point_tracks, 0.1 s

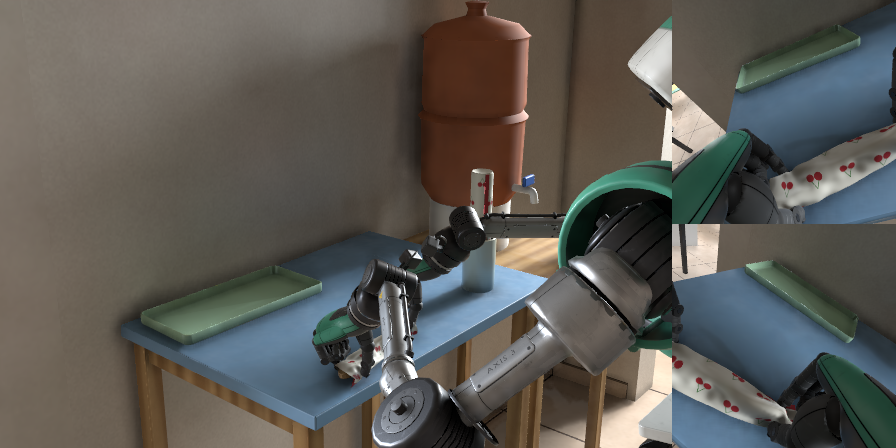R 107 184 1516, -10 99 13, -85 -15 51, 6, tips 14 29 125, 16 56 127, 6 44 70, -10 40 62, -21 39 56. L 22 228 1381, 14 86 49, 85 15 -50, 22, tips 15 -19 125, 15 -68 126, 7 -44 64, -10 -41 58, -22 -41 53. Base. Camera 665, -1 -95 -31
0: (402.7, 260.5, 1.501)
1: (402.0, 328.6, 1.509)
2: (388.9, 325.5, 1.523)
3: (0.014, 0.029, 0.125)
4: (0.016, 0.056, 0.127)
5: (0.006, 0.044, 0.070)
6: (-0.010, 0.040, 0.062)
7: (-0.021, 0.039, 0.056)
10: (338.4, 303.5, 1.323)
11: (359.8, 367.2, 1.371)
12: (337.4, 361.1, 1.392)
13: (0.015, -0.019, 0.125)
14: (0.015, -0.068, 0.126)
15: (0.007, -0.044, 0.064)
16: (-0.010, -0.041, 0.058)
17: (-0.022, -0.041, 0.053)
base: (0.000, 0.000, 0.000)

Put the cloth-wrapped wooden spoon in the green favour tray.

0: (402.3, 248.7, 1.495)
1: (399.7, 316.8, 1.505)
2: (389.8, 314.4, 1.516)
3: (0.016, 0.039, 0.123)
4: (0.018, 0.046, 0.124)
5: (0.006, 0.044, 0.068)
6: (-0.010, 0.040, 0.059)
7: (-0.021, 0.039, 0.054)
10: (336.6, 290.6, 1.319)
11: (354.1, 354.0, 1.370)
12: (340.1, 350.1, 1.384)
13: (0.015, -0.031, 0.123)
14: (0.016, -0.056, 0.124)
16: (-0.010, -0.042, 0.057)
